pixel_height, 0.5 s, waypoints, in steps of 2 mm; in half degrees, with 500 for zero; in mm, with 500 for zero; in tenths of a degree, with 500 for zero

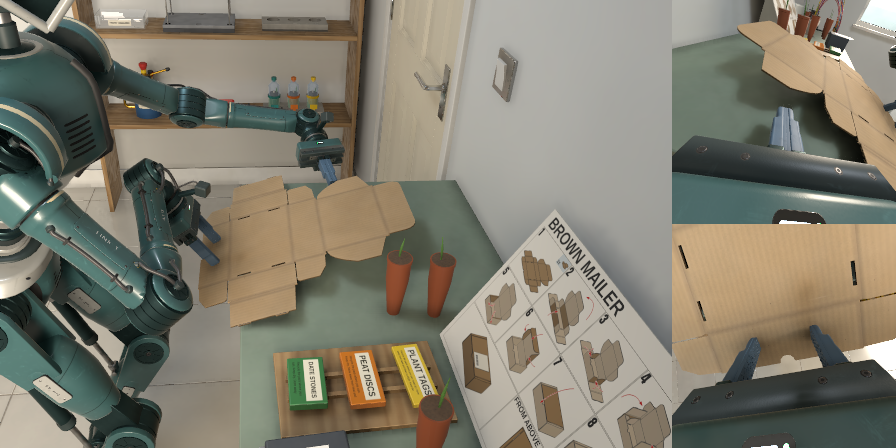R -222 760 1031, 57 82 7, 13 0 -99, 70. L 24 714 1259, 33 28 -90, -94 0 -34, 0. Base. Camera 1609, 3 55 83, 100 -5 0

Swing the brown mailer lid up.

R213248423500500500500 L331179447501500500500 B500500500
